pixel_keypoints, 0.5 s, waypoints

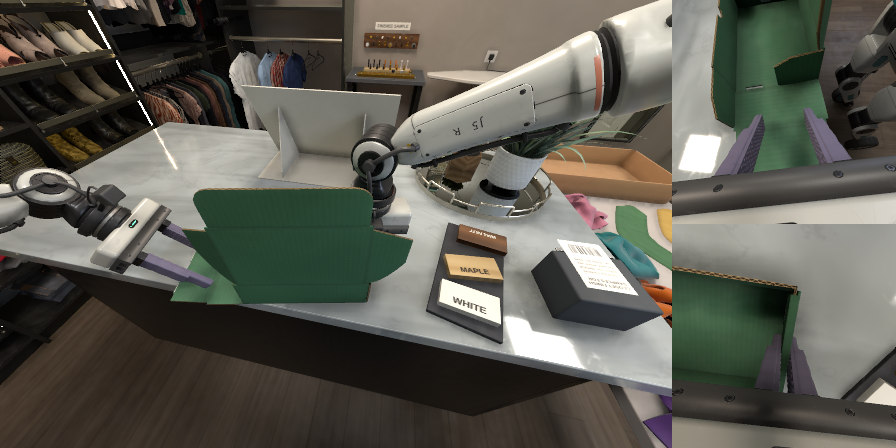R 57 87 496, 0 71 70, 100 -1 1, 9. L -262 91 483, 66 53 53, 1 70 -71, 58. Base. Head 0 45. Camera 434, 0 -71 -70

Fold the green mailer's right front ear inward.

R531500502521559502530558502 L344447715386508706396477685 B500500500
